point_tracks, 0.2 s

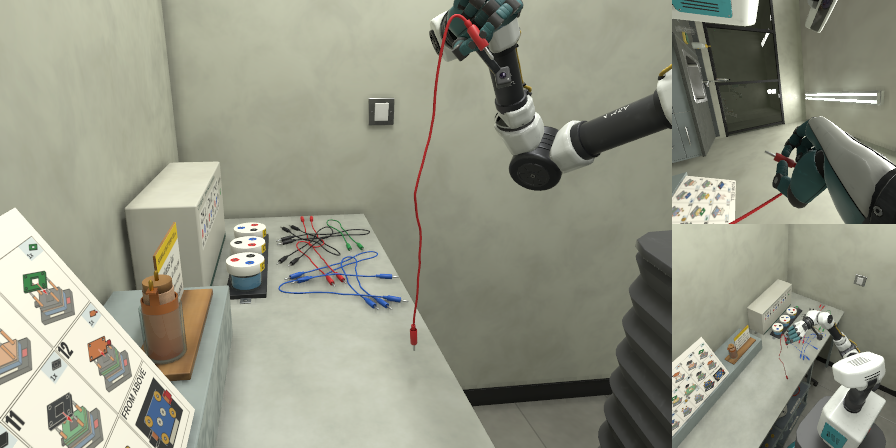R 166 -220 575, -46 60 -65, 52 -41 -75, 0, tips 18 34 106, 19 54 108, 6 45 62, -11 44 55, -23 42 50. Base. Camera 512, 0 -95 -33
0: (500.1, 5.2, 0.653)
1: (469.0, 42.6, 0.582)
2: (481.8, 30.6, 0.567)
3: (0.018, 0.034, 0.106)
4: (0.019, 0.054, 0.108)
5: (0.006, 0.045, 0.062)
6: (-0.011, 0.044, 0.055)
7: (-0.023, 0.042, 0.050)
base: (0.000, 0.000, 0.000)

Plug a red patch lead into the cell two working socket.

0: (501.0, 4.6, 0.650)
1: (470.1, 42.0, 0.580)
2: (482.7, 30.2, 0.565)
3: (0.018, 0.044, 0.101)
4: (0.022, 0.042, 0.099)
7: (-0.022, 0.042, 0.051)
base: (0.001, -0.011, 0.017)
